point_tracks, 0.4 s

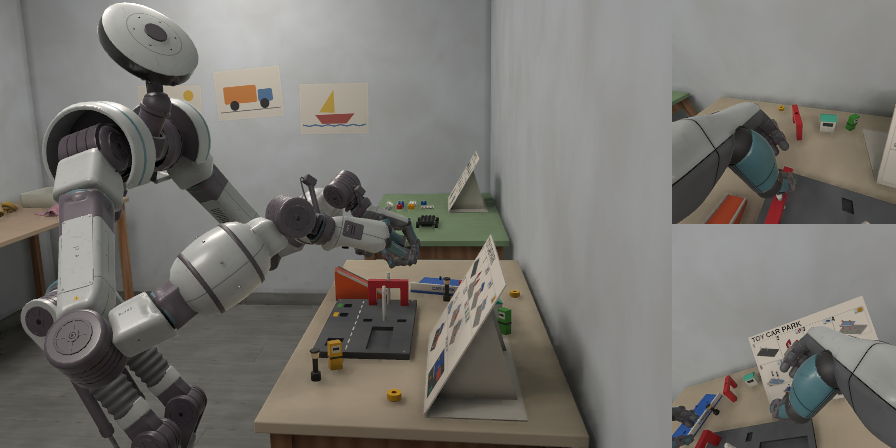R 101 62 1445, 36 41 83, 91 4 -41, 50, tips 22 23 153, 30 93 154, 6 93 154. L 179 96 1810, 22 95 -21, -91 12 -40, 40, tips 21 -27 153, 30 -88 155, 6 -88 154. Base. Camera 601, -4 -98 -20
0: (363.4, 229.0, 1.345)
1: (366.5, 250.7, 1.460)
2: (396.9, 252.5, 1.431)
3: (0.022, 0.023, 0.153)
4: (0.030, 0.093, 0.154)
5: (0.006, 0.093, 0.154)
10: (390.4, 216.5, 1.835)
11: (391.2, 260.2, 1.798)
12: (410.5, 257.0, 1.822)
13: (0.021, -0.027, 0.153)
14: (0.030, -0.088, 0.155)
15: (0.006, -0.088, 0.154)
base: (0.000, 0.000, 0.000)

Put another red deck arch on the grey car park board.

0: (363.5, 229.1, 1.345)
1: (366.6, 250.7, 1.460)
2: (396.8, 252.6, 1.431)
4: (0.030, 0.093, 0.155)
5: (0.006, 0.093, 0.155)
10: (404.5, 216.3, 1.815)
11: (398.0, 261.3, 1.802)
12: (419.6, 259.4, 1.812)
14: (0.030, -0.088, 0.154)
